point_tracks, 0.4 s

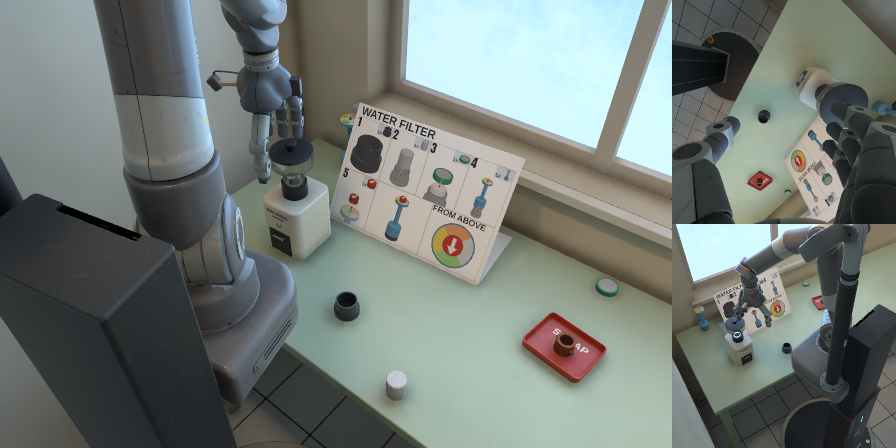R -119 -145 1100, 4 74 68, 18 -67 72, 119, tips 0 -73 176, 30 70 178, 0 70 178, -30 71 178. Base. Camera 993, -4 -74 -68
0: (265.0, 91.4, 1.019)
1: (262.7, 169.4, 1.050)
2: (281.3, 127.2, 1.150)
3: (0.000, -0.073, 0.176)
4: (0.030, 0.070, 0.178)
5: (0.000, 0.070, 0.178)
6: (-0.030, 0.071, 0.178)
base: (0.000, 0.000, 0.000)

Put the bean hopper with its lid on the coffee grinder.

done
